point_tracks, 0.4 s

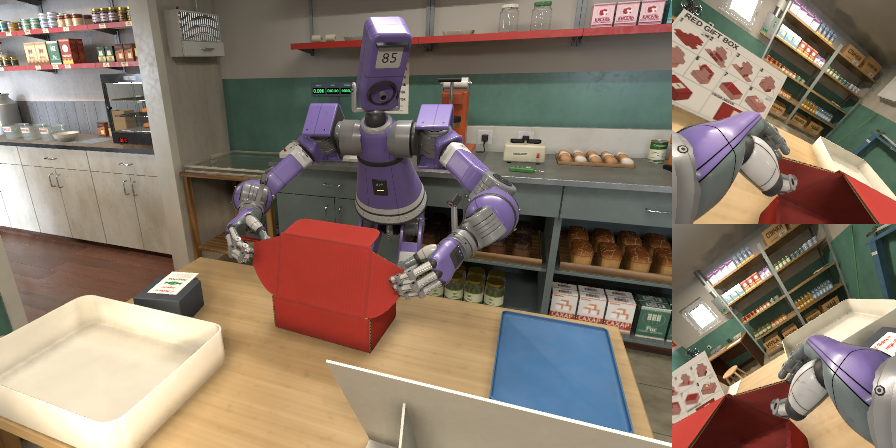R -181 56 1011, 60 60 -52, -76 24 -60, 31, tips 15 24 124, 21 69 125, 4 70 125, -13 71 122. L 119 102 861, -90 38 23, 10 -34 93, 31, tips 15 -24 124, 21 -70 125, 4 -70 125, -13 -70 122. Base. Camera 580, -3 -94 -34
0: (231.9, 216.3, 1.074)
1: (266.3, 244.3, 1.027)
2: (247.1, 250.4, 0.996)
3: (0.015, 0.024, 0.124)
4: (0.021, 0.069, 0.125)
5: (0.004, 0.070, 0.125)
6: (-0.013, 0.071, 0.122)
10: (454.1, 252.7, 0.833)
11: (395.2, 269.0, 0.885)
12: (396.0, 280.8, 0.837)
13: (0.015, -0.024, 0.124)
14: (0.021, -0.070, 0.125)
15: (0.004, -0.070, 0.125)
16: (-0.013, -0.070, 0.122)
base: (0.000, 0.000, 0.000)

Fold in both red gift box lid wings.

0: (232.6, 216.8, 1.075)
1: (265.1, 245.2, 1.024)
2: (249.4, 249.9, 0.999)
3: (0.015, 0.028, 0.124)
4: (0.021, 0.064, 0.125)
5: (0.004, 0.065, 0.125)
6: (-0.013, 0.066, 0.122)
10: (454.0, 252.9, 0.835)
11: (395.2, 270.3, 0.881)
12: (395.9, 279.4, 0.843)
13: (0.015, -0.029, 0.124)
14: (0.021, -0.065, 0.125)
15: (0.004, -0.065, 0.125)
16: (-0.013, -0.065, 0.122)
